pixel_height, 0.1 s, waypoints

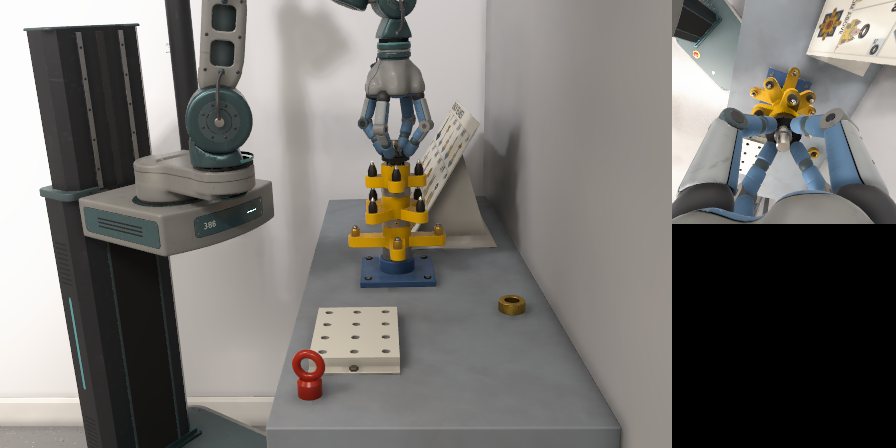R 99 234 1247, 0 100 0, 87 0 -49, 32, tips 0 -26 156, 25 0 156, 0 25 156, -26 0 156. Base. Camera 482, -1 29 96, 100 4 0

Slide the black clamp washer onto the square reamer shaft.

R395150241500499500485t500509496i483500492m500483491r518500491 B500500500
